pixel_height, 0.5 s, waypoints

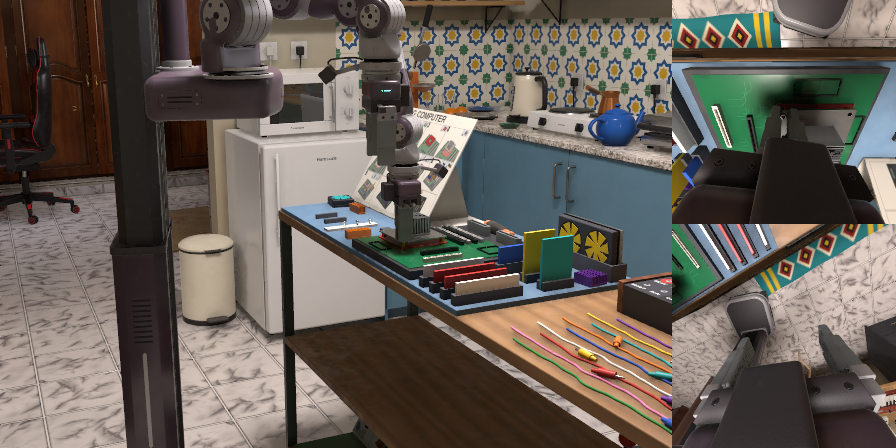R 72 216 1390, 0 100 0, 13 0 -99, 94. L 138 444 1723, 0 100 0, -21 0 98, 13. Base. Camera 512, 0 24 97, 100 1 0

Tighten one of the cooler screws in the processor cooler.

R380152295500500500500 L403234068500428500500 B500500500
